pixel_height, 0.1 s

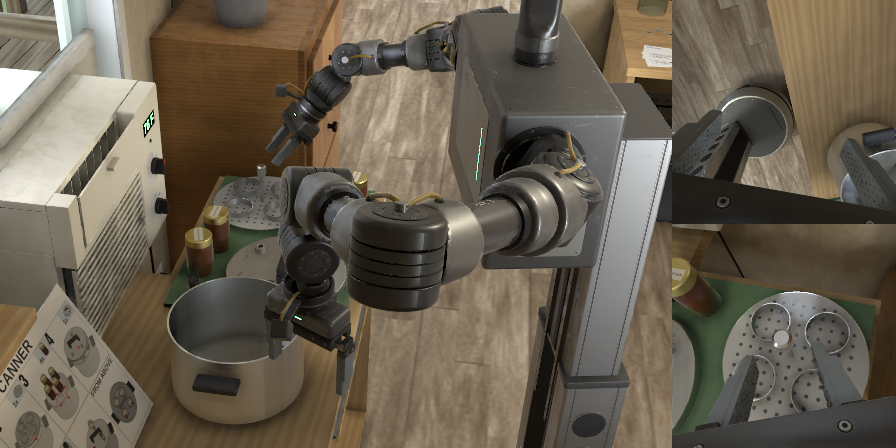R -119 1186 2019, -62 77 -18, -29 0 96, 50. L -19 964 1052, 0 100 0, -80 0 59, 110. Base. Camera 1334, 1 56 83, 100 -2 0

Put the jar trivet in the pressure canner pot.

R272155144 L307366370 B500500500
